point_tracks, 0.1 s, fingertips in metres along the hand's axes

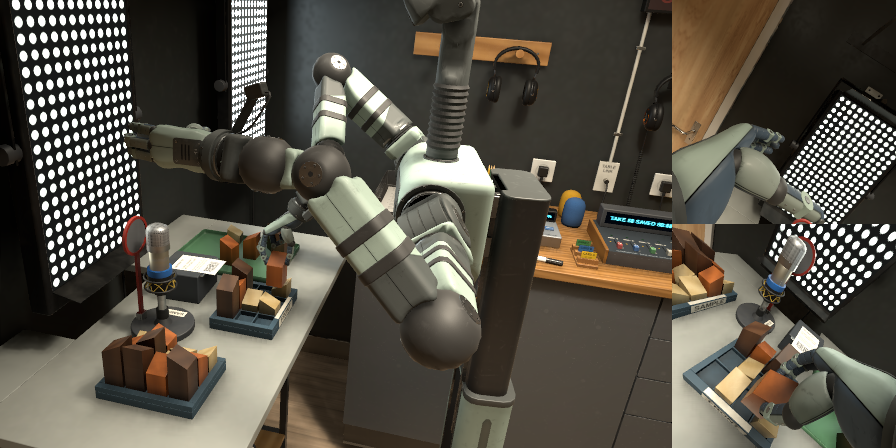R -135 83 1273, -2 98 18, -98 -5 20, 33, tips 13 16 104, 20 62 105, 6 62 105, -9 36 47. L -236 -132 785, -36 -30 88, 93 -5 37, 81, tips 13 10 103, 18 -89 104, 3 -89 105, -11 -90 102. Base. Camera 710, 7 -92 -38
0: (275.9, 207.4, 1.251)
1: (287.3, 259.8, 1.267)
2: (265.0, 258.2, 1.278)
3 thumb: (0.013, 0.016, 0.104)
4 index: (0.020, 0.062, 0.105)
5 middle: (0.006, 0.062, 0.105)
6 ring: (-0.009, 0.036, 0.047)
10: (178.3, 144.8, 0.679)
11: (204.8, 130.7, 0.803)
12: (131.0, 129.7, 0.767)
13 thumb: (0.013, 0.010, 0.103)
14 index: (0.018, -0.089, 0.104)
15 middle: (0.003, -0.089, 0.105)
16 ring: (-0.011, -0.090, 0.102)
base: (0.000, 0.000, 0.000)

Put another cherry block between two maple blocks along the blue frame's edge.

0: (275.8, 210.6, 1.255)
1: (284.0, 262.6, 1.272)
2: (268.0, 261.6, 1.279)
3 thumb: (0.014, 0.031, 0.101)
4 index: (0.019, 0.053, 0.104)
5 middle: (0.005, 0.054, 0.103)
6 ring: (-0.009, 0.035, 0.047)
10: (178.1, 144.8, 0.679)
11: (204.6, 130.7, 0.804)
12: (130.8, 129.6, 0.767)
